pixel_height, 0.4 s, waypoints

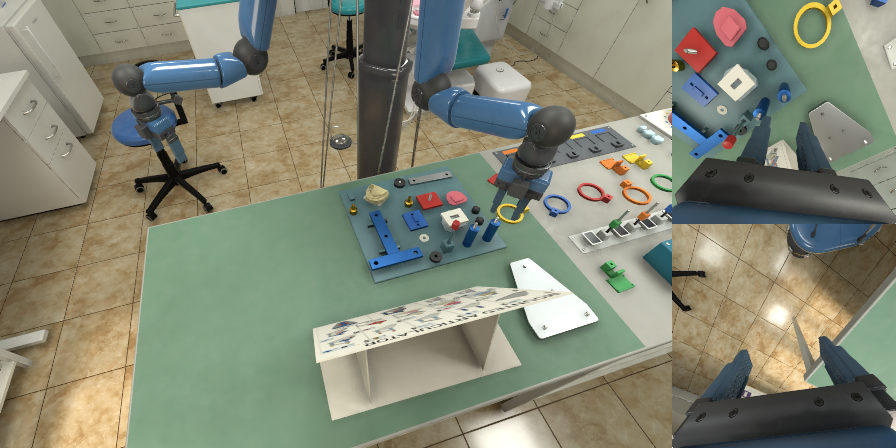R -524 620 779, 0 100 0, 85 0 -53, 94. L 376 604 506, -2 100 -4, 85 0 -53, 37. Base. Camera 761, -3 79 62, 100 4 0

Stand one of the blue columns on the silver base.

R169151142 L501211121501500499500 B500500500
